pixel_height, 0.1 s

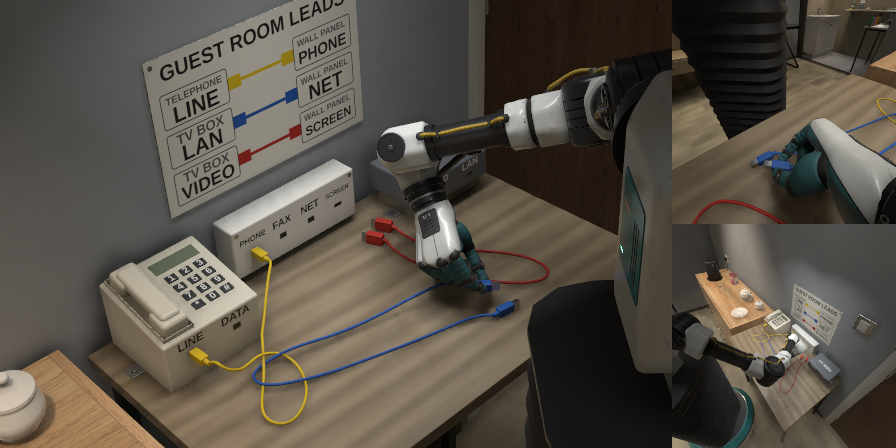R 150 1029 1289, 56 82 -13, -25 1 -97, 0, tips 15 36 124, 16 58 125, 7 44 63, -10 41 57, -21 41 51. Base. Camera 1070, -4 57 82, 100 7 0

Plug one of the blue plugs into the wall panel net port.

R480279046500500500500t503524489i505476489m500501499r499500500l500500500 B500500500
